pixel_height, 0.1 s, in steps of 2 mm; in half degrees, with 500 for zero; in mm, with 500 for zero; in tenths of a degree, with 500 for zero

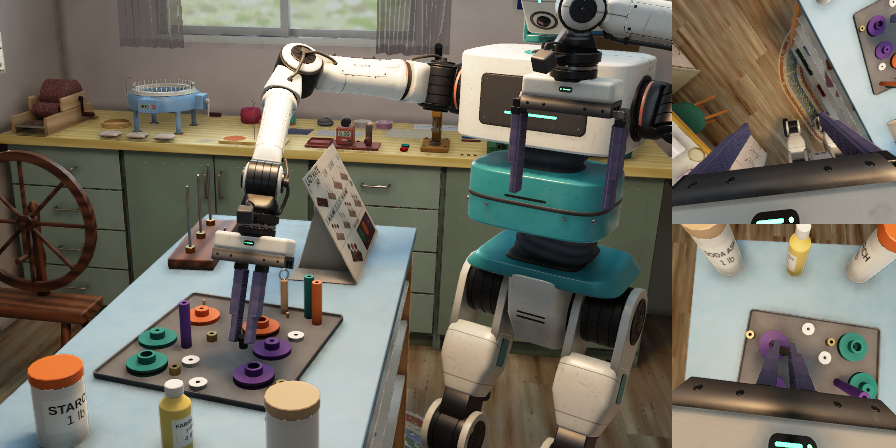R -148 587 1159, -12 92 -36, -95 0 31, 16. L 330 318 1093, 0 100 0, -81 0 59, 128. Base. Camera 1419, 0 32 95, 100 -1 0

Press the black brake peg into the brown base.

R236321416501518499484 L560191551500500500500 B500500500
